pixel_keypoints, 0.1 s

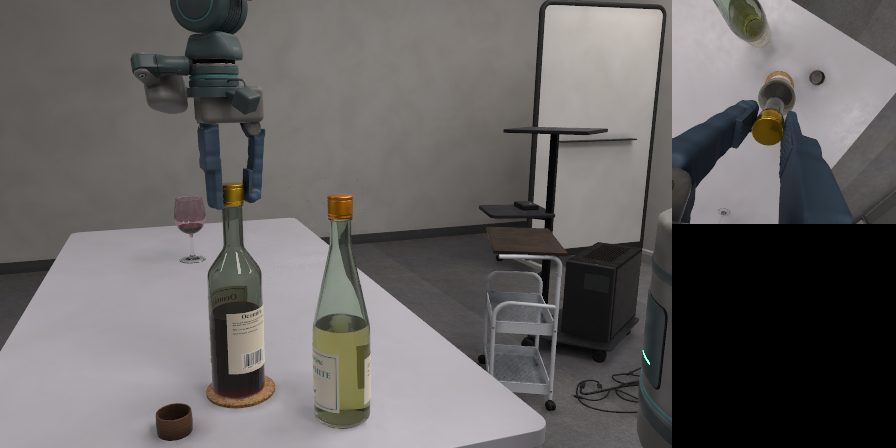R -155 -34 786, 1 98 21, -89 11 -43, 32. Camera 417, -1 -98 -21

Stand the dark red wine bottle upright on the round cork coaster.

R380324499400458497370462502
